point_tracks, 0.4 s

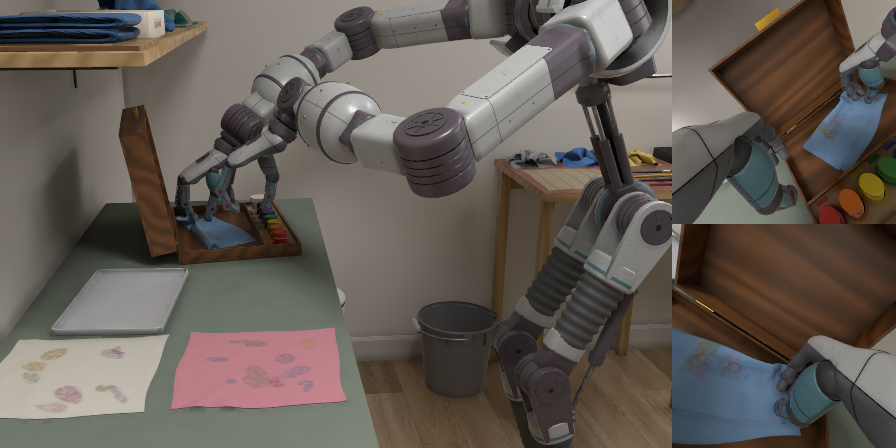R -342 -23 1905, 0 96 28, -97 7 -23, 12, tips 21 42 153, 30 74 154, 6 74 154. L -187 -43 1642, 0 96 29, 99 -3 11, 44, tips 22 -26 153, 30 -91 154, 6 -91 154. Base. Camera 553, 0 -96 -29
0: (197.3, 167.4, 1.871)
1: (206.3, 213.5, 1.908)
2: (193.4, 214.4, 1.901)
3: (0.021, 0.042, 0.153)
4: (0.030, 0.074, 0.154)
5: (0.006, 0.074, 0.154)
10: (247.4, 148.8, 1.607)
11: (264.1, 202.6, 1.645)
12: (234.4, 203.5, 1.638)
13: (0.022, -0.026, 0.153)
14: (0.030, -0.091, 0.154)
15: (0.006, -0.091, 0.154)
base: (0.000, 0.000, 0.000)

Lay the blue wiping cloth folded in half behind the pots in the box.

0: (201.4, 168.3, 1.871)
1: (210.5, 214.4, 1.908)
2: (197.4, 215.3, 1.901)
3: (0.022, 0.041, 0.153)
5: (0.007, 0.075, 0.154)
10: (247.3, 149.0, 1.607)
11: (264.1, 202.8, 1.645)
12: (234.2, 203.7, 1.638)
13: (0.022, -0.025, 0.153)
